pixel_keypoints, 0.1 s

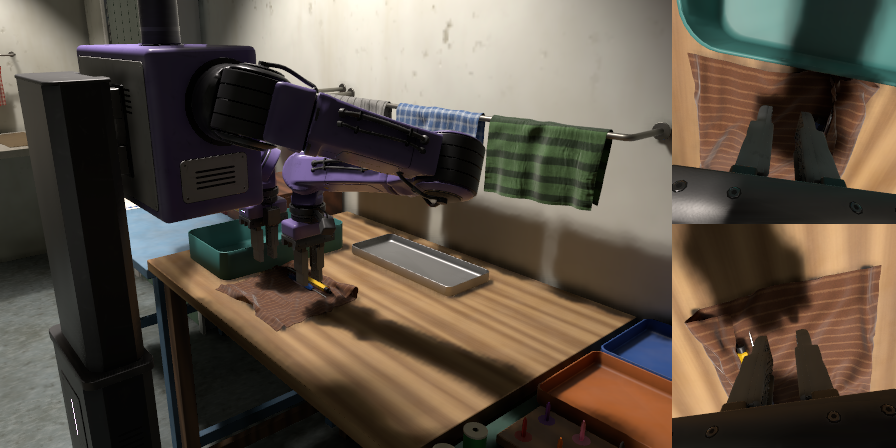R -53 105 1162, 1 95 32, -79 21 -58, 24. L -156 65 1283, 1 95 32, 79 -20 57, 24. Base. Camera 536, -1 -95 -32

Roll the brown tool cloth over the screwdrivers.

R473491502484571502466580502 L427464502438538502422545502 B500500500
